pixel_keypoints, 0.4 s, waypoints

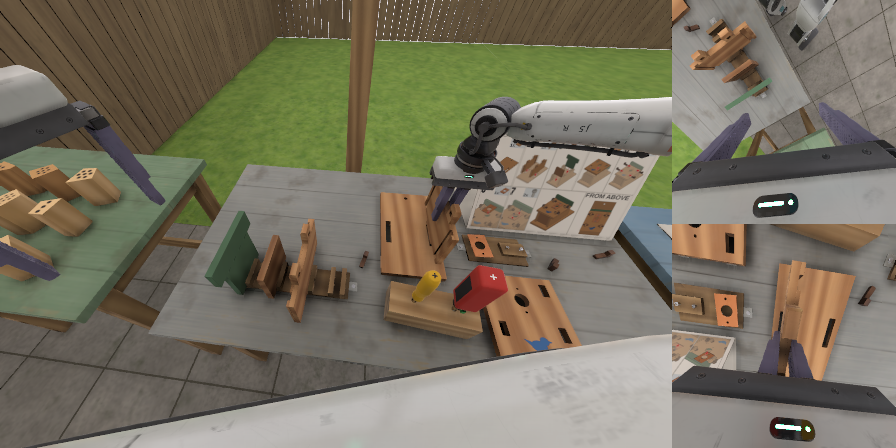R 278 -23 597, -1 62 78, -99 -10 7, 15. L -307 5 298, 0 62 78, -50 68 -54, 128. Base. Head -9 52. Camera 565, 0 -62 -78

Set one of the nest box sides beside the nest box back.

R624433507608485507600484505 L164384499202570499321454499 B499500500
